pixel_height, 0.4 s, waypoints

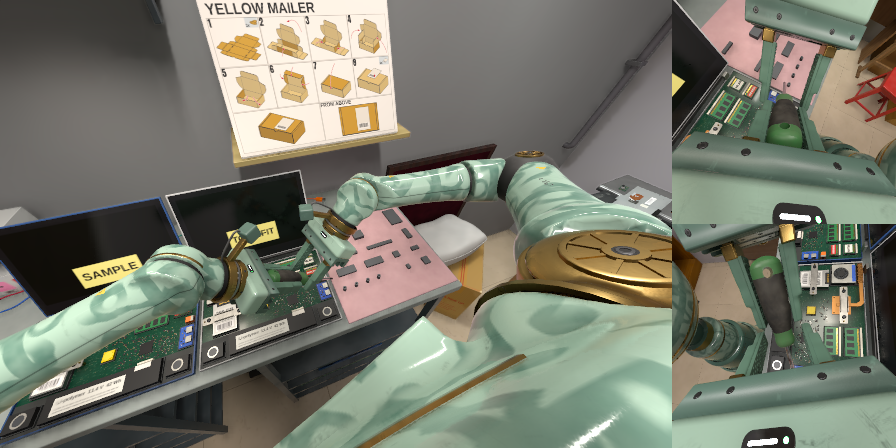R -71 425 258, -57 71 -41, -58 1 81, 49. L -95 413 240, 58 71 41, 58 0 -81, 33. Base. Head -36 46. Camera 586, 0 72 69, 100 0 0

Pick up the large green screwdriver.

R327256185500500500500 L287276177500497500490 B500500500 E501500
